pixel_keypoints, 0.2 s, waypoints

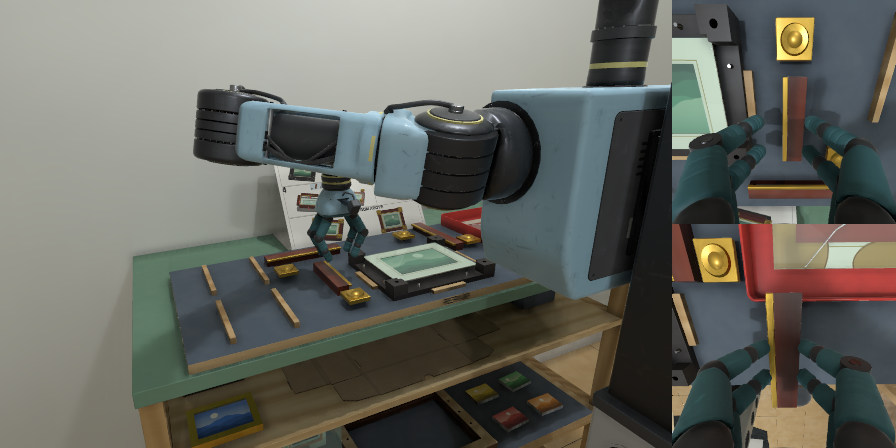R 453 0 1018, 3 96 29, 91 -14 39, 26, tips 19 -21 130, 19 21 131, -19 21 131, -19 -21 130. L 5 55 893, 3 96 30, -92 14 -38, 41, tips 18 29 131, 19 -28 131, -19 -28 131, -19 29 131. Base. Camera 416, -2 -95 -31

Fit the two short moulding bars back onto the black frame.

R692424500683500503692496497t500512496i500480492m500479492r500520492 L493464505480551503508543506t500501500i500499500m500499500r500501500 B500500500
